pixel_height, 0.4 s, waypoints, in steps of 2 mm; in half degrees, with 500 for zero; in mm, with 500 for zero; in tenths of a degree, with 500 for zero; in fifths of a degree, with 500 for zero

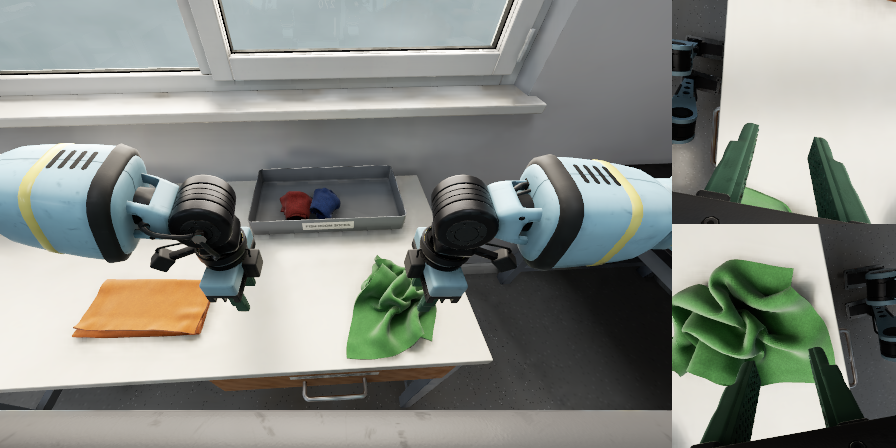R 155 446 232, -1 100 -1, 1 -1 -100, 39. L -165 447 234, 0 100 -1, 0 1 100, 40. Base. Head 0 48. Camera 1379, 0 74 67, 100 0 0

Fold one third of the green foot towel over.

R420292467500500500500 L245292466 B497461500 E500500
